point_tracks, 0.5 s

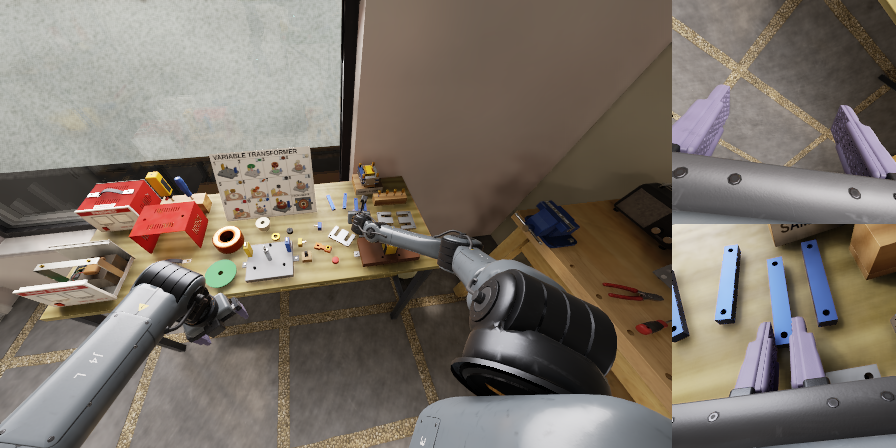R 99 -55 1061, 1 -28 96, 100 1 -1, 16. L -296 273 600, 0 61 80, 78 -50 38, 94. Base. Head -58 52. Camera 1671, 0 -62 -79
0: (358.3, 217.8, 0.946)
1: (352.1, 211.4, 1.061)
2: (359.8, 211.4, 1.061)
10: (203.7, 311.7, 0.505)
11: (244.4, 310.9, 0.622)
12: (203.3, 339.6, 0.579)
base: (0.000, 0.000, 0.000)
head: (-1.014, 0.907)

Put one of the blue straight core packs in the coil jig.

0: (365.7, 209.3, 0.871)
1: (359.8, 203.5, 0.986)
2: (364.4, 203.5, 0.986)
10: (203.7, 311.6, 0.505)
11: (244.5, 310.9, 0.622)
12: (203.4, 339.5, 0.579)
